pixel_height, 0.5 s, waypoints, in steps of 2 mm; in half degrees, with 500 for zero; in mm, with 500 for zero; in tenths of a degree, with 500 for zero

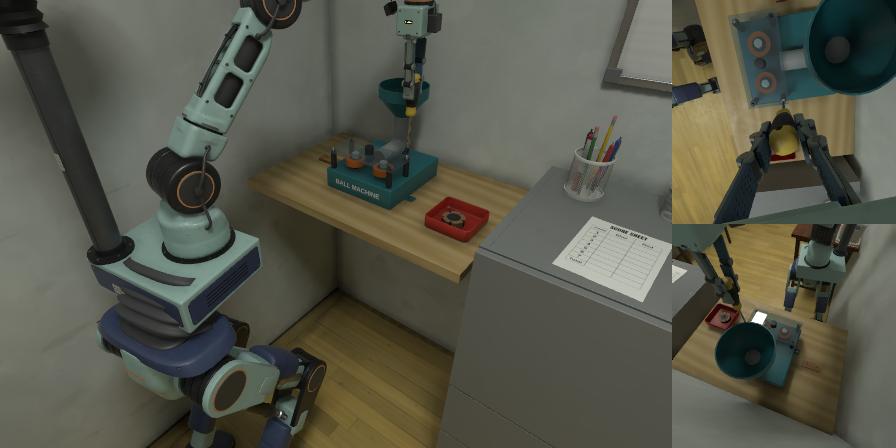R 177 327 1045, 0 100 -1, 54 1 84, 32. Base. Camera 1425, -1 57 82, 100 2 0

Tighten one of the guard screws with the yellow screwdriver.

R410086550500368500491
